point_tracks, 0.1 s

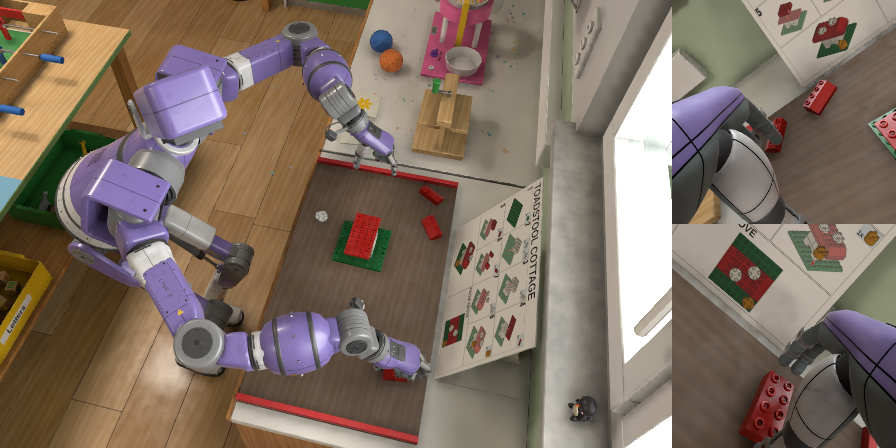R 137 317 1306, -1 58 81, 100 8 -4, 76, tips 15 1 124, 24 93 125, 7 92 125, -10 40 66. L 102 -143 1527, -1 58 81, -97 -20 14, 56, tips 15 2 125, 15 -95 125, 6 -43 74, -10 -40 66. Base. Camera 1290, 0 -58 -81
0: (403.1, 344.7, 1.208)
1: (375.7, 365.6, 1.308)
2: (419.4, 369.4, 1.304)
3: (0.015, 0.001, 0.124)
4: (0.024, 0.093, 0.125)
5: (0.007, 0.092, 0.125)
6: (-0.010, 0.040, 0.066)
10: (377.6, 134.2, 1.430)
11: (360.1, 164.3, 1.533)
12: (389.2, 169.9, 1.522)
13: (0.015, 0.002, 0.125)
14: (0.015, -0.095, 0.125)
15: (0.006, -0.043, 0.074)
16: (-0.010, -0.040, 0.066)
base: (0.000, 0.000, 0.000)

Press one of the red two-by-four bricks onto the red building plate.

0: (402.5, 347.1, 1.218)
1: (377.5, 367.9, 1.318)
2: (416.6, 371.3, 1.314)
3: (0.015, 0.007, 0.124)
4: (0.024, 0.088, 0.125)
5: (0.007, 0.087, 0.125)
10: (377.6, 134.2, 1.430)
11: (360.0, 164.3, 1.533)
12: (389.3, 169.9, 1.522)
14: (0.016, -0.095, 0.125)
15: (0.006, -0.044, 0.073)
16: (-0.010, -0.041, 0.065)
